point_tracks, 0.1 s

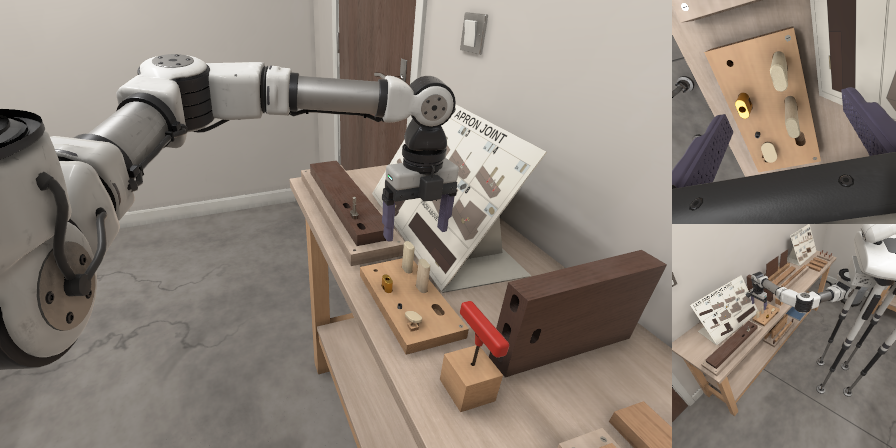R 143 8 723, 1 86 51, 96 -15 23, 95. Base. Camera 507, -2 -86 -52
0: (421.5, 164.7, 0.661)
1: (385.1, 232.5, 0.709)
2: (444.0, 222.4, 0.736)
base: (0.000, 0.000, 0.000)

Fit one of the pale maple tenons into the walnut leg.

0: (415.9, 165.9, 0.680)
1: (381.1, 232.2, 0.727)
2: (438.5, 221.9, 0.755)
